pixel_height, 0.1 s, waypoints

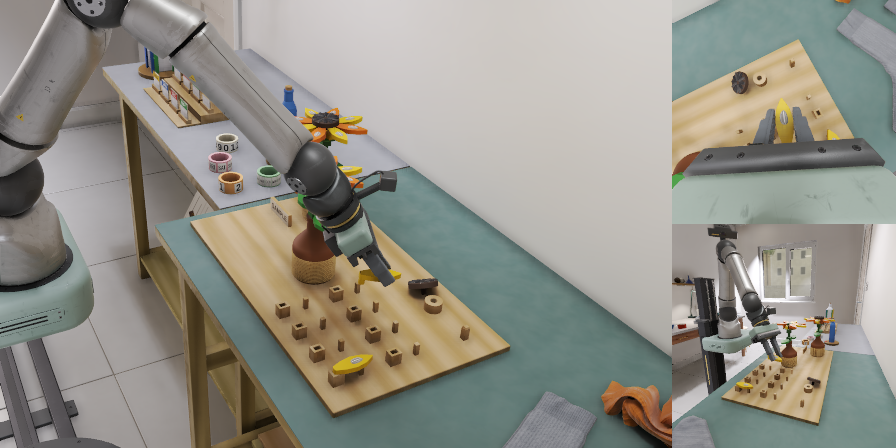R 109 680 982, 55 83 7, 13 0 -99, 24. Base. Camera 816, 2 52 85, 100 -5 0

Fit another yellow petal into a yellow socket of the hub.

R374247175499526501476 B500500500
